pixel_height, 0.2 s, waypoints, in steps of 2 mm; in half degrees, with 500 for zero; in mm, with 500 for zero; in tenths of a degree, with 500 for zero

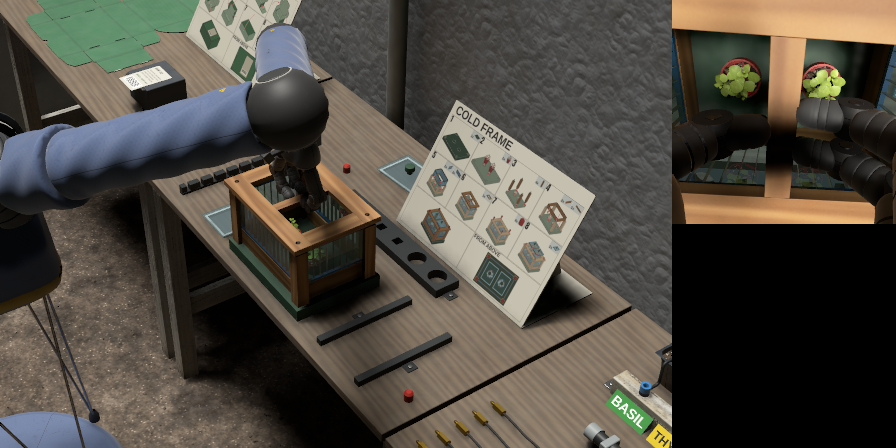R -79 1285 1746, 0 100 1, -55 -1 83, 14, tips 0 -20 158, 15 17 159, -15 16 159. Base. Camera 2237, 0 61 79, 100 1 0

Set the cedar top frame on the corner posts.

R299204471500500500486t500511494i500491496m500490494 B500500500
